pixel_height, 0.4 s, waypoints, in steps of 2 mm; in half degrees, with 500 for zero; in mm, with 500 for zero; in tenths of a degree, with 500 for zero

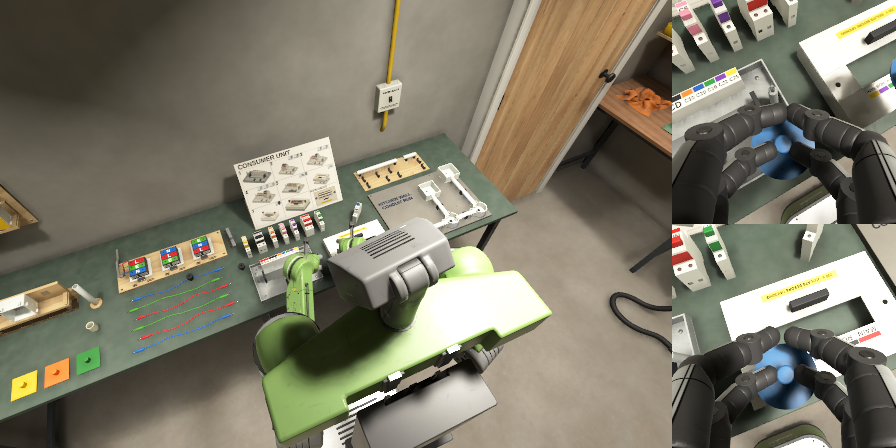R 43 1170 772, -4 79 61, 100 0 7, 2, tips 18 -10 145, 18 8 144, -18 15 146, -18 -13 146. L -105 1170 706, 7 79 61, 99 0 -11, 0, tips 18 8 144, 18 -5 143, -18 -12 146, -18 12 146. Base. Camera 2161, -1 80 60, 100 1 0

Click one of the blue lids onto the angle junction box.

R349243495500500500498t500506497i500494497m500486494r500514494 L309259495500500500504t500503501i500497502m500506498r500494499 B501489500
